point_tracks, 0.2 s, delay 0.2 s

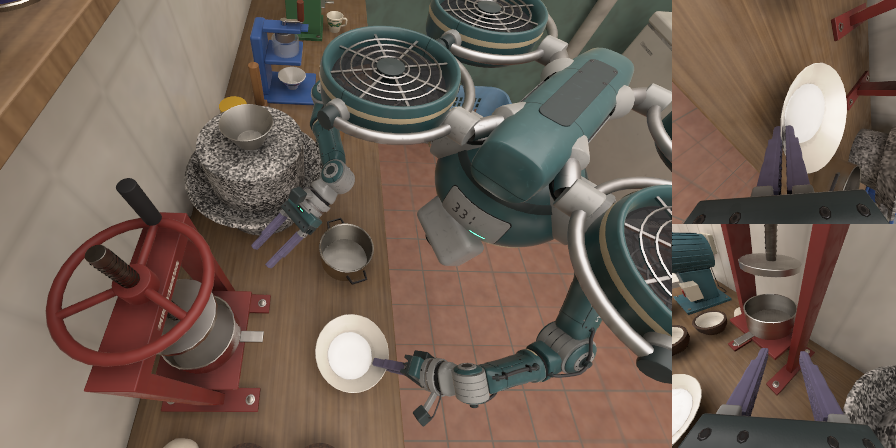R -155 64 703, -70 71 11, -63 -68 38, 45. L 105 335 773, -63 17 75, -66 -62 -42, 4. Camera 882, 5 -52 -85
0: (301.5, 212.9, 0.689)
1: (272.2, 263.1, 0.691)
2: (255.7, 241.6, 0.715)
10: (420.6, 371.9, 0.682)
11: (375.7, 360.7, 0.768)
12: (381.9, 365.2, 0.778)

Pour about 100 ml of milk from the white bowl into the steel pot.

0: (301.8, 213.0, 0.689)
1: (272.5, 263.1, 0.691)
2: (256.0, 241.7, 0.715)
10: (423.7, 371.1, 0.665)
11: (378.5, 360.4, 0.752)
12: (383.9, 364.1, 0.761)
